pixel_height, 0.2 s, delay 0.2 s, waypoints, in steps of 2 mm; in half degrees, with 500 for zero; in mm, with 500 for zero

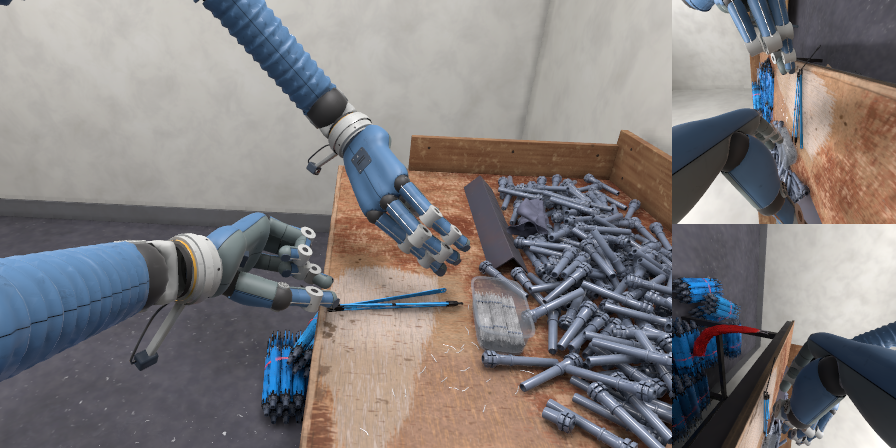R -10 450 663, 89 42 16, -15 -5 99, 9, tips 27 50 198, 29 99 200, 11 70 120, -18 65 106. L 190 418 795, 82 57 -5, 8 -3 100, 154, tips 26 17 196, 37 -167 198, 7 -168 200, -22 -169 194. Camera 1219, 1 45 89, 100 -3 0

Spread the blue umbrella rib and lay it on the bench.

R320292379500500500499t500500500i500501500m500500500r500500500 L433233400500500500500t500500500i500500500m500500500r500500500
